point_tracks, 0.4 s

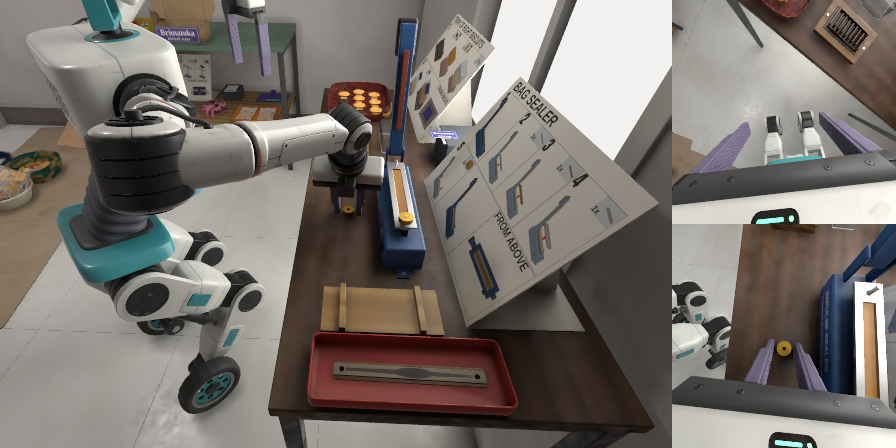R 27 -36 776, 4 43 90, 99 8 -8, 36. L -225 -426 927, -1 75 66, 67 49 -56, 128. Base. Camera 504, 1 -75 -66
0: (347.0, 177.2, 0.668)
1: (334.8, 205.9, 0.778)
2: (359.8, 207.9, 0.773)
10: (242.9, 11.3, 0.848)
11: (265.9, 70.2, 0.886)
12: (236.2, 56.8, 0.968)
base: (0.000, 0.000, 0.000)

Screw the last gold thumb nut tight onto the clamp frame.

0: (346.8, 177.1, 0.668)
1: (334.6, 205.9, 0.778)
2: (359.7, 207.9, 0.773)
10: (242.8, 11.3, 0.848)
11: (265.9, 70.1, 0.886)
12: (236.2, 56.8, 0.968)
